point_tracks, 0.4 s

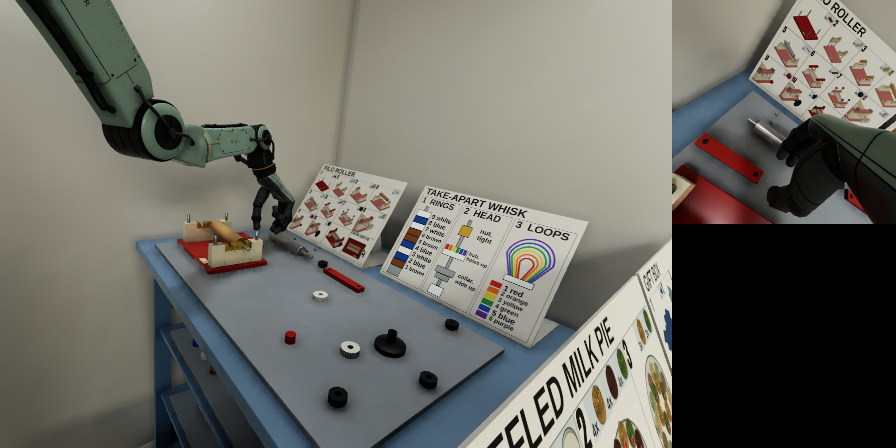R -209 6 1007, -29 95 9, 71 15 69, 42, tips 20 25 149, 31 87 150, 8 87 150, -13 48 80. Base. Camera 370, 13 -96 -25
0: (276.9, 186.7, 0.996)
1: (256.9, 223.3, 0.985)
2: (274.5, 226.4, 1.028)
3: (0.020, 0.025, 0.149)
4: (0.031, 0.087, 0.150)
5: (0.008, 0.087, 0.150)
6: (-0.013, 0.048, 0.080)
base: (0.000, 0.000, 0.000)

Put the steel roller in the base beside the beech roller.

0: (286.7, 189.4, 1.016)
1: (276.2, 228.1, 1.029)
2: (293.1, 225.7, 1.069)
6: (-0.013, 0.048, 0.079)
